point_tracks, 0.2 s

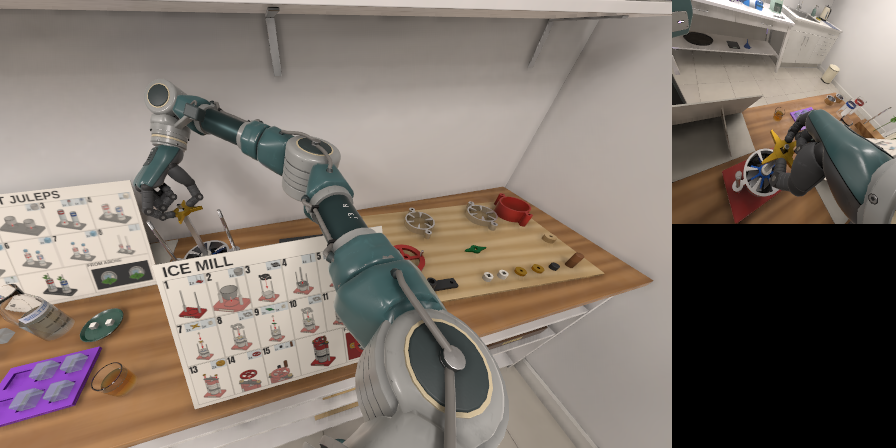R -326 -22 480, 24 83 51, -53 55 -65, 16, tips 17 26 106, 17 67 108, 6 45 62, -10 43 56, -22 42 51. Base. Head -60 40. Camera 566, 0 -76 -65
0: (144.8, 158.0, 0.419)
1: (190.4, 208.4, 0.491)
2: (174.2, 217.1, 0.468)
3: (0.017, 0.026, 0.106)
4: (0.017, 0.067, 0.108)
5: (0.006, 0.045, 0.062)
6: (-0.010, 0.043, 0.056)
7: (-0.022, 0.042, 0.051)
base: (0.000, 0.000, 0.000)
head: (-1.050, 0.701)

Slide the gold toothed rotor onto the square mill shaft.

0: (151.5, 168.5, 0.433)
1: (191.3, 218.1, 0.500)
2: (182.2, 223.1, 0.486)
3: (0.017, 0.029, 0.104)
4: (0.018, 0.062, 0.106)
